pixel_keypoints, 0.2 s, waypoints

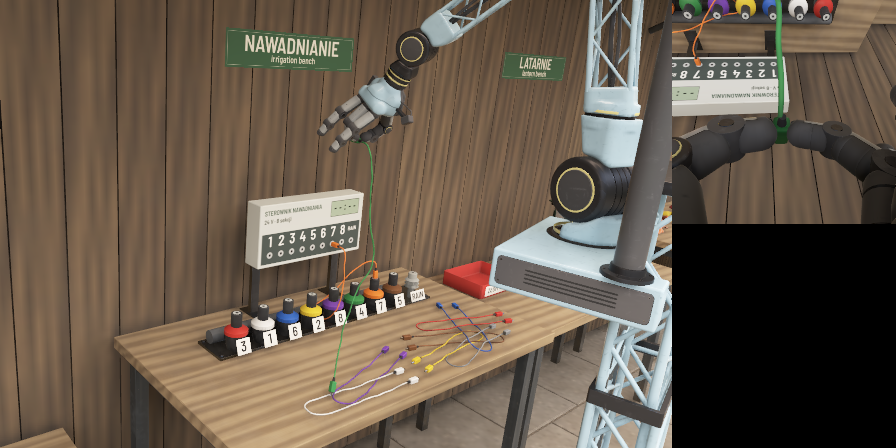R 54 -213 1606, -48 70 54, -73 3 -68, 7, tips 0 -18 157, 30 95 177, 0 12 159, -30 95 176. Camera 868, 8 -96 -28

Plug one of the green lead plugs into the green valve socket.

R556368546541419549537423553t500517489i500500500m500473482r500501500
